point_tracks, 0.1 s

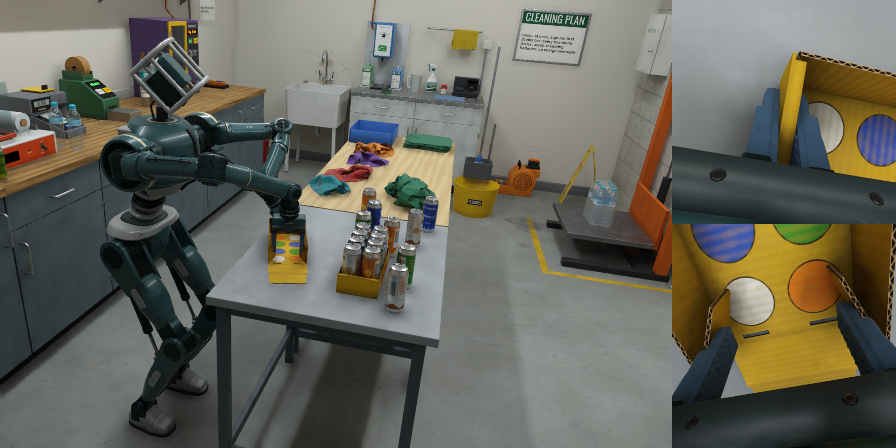R -166 84 1819, -7 92 39, 99 3 12, 80. L -152 11 2040, 57 73 38, 9 39 -91, 9. Base. Camera 1659, 7 -92 -39
0: (288.2, 215.1, 1.773)
1: (272.3, 247.0, 1.813)
2: (301.4, 247.7, 1.825)
10: (276.7, 202.6, 1.995)
11: (295.7, 227.3, 2.027)
12: (295.5, 224.3, 2.054)
base: (0.000, 0.000, 0.000)

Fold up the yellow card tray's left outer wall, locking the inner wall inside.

0: (288.5, 218.0, 1.742)
1: (274.8, 250.4, 1.784)
2: (299.5, 251.0, 1.793)
10: (276.2, 204.7, 2.001)
11: (295.3, 229.1, 2.034)
12: (295.1, 226.2, 2.059)
